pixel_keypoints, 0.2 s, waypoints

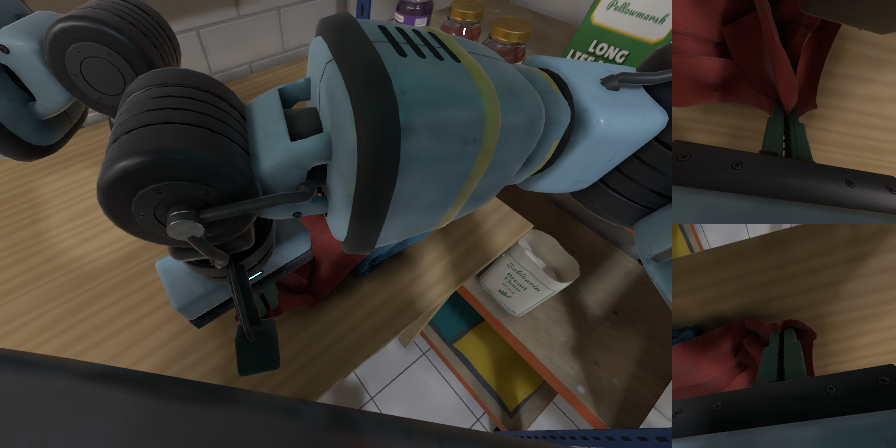R -80 86 327, -1 57 82, -81 48 -35, 4. L -147 9 381, 7 66 75, -81 48 -34, 4. Base. Head 9 54. Camera 1231, 0 -58 -81

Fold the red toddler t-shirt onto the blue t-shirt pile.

R417493460446582470431596474 L355361471388492480402481477 B500500500
